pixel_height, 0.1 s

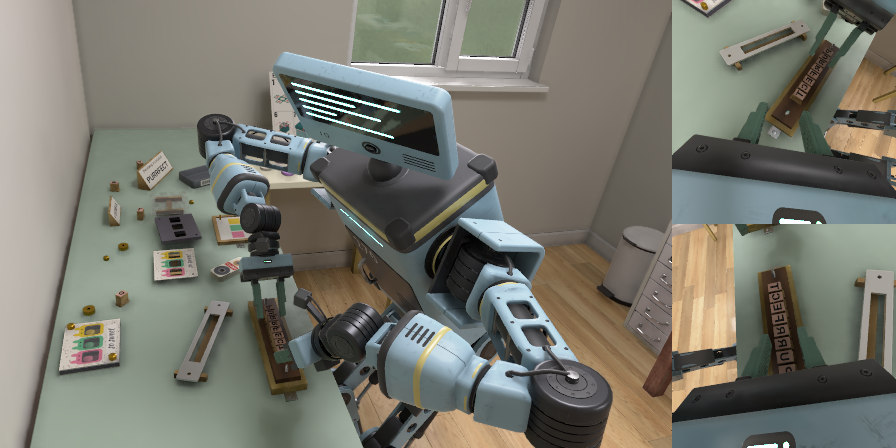R -69 737 913, 21 72 -66, -95 -2 -32, 38. L -14 693 751, -47 71 52, 75 1 66, 46. Base. Camera 803, 5 48 87, 100 -10 0

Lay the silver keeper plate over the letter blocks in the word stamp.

R256305078505492509500 L283346107491506499514 B500500500
